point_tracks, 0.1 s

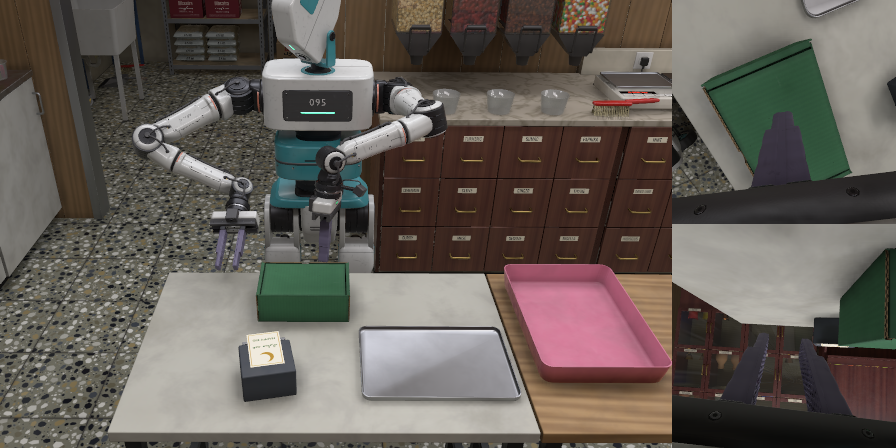R -293 109 1751, -6 80 -59, 99 -1 -11, 36. L -32 85 1691, -7 94 33, -22 31 -93, 0. Base. Camera 1072, 1 -87 -50
0: (232.9, 227.5, 1.821)
1: (216.0, 263.6, 1.754)
2: (236.3, 263.5, 1.747)
10: (325.8, 211.9, 1.652)
11: (321.8, 256.9, 1.682)
12: (323.6, 254.2, 1.701)
base: (0.000, 0.000, 0.000)

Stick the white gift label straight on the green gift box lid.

0: (233.0, 227.4, 1.821)
1: (216.1, 263.5, 1.754)
2: (236.3, 263.4, 1.747)
10: (335.5, 214.6, 1.636)
11: (329.0, 261.0, 1.654)
12: (331.3, 259.2, 1.672)
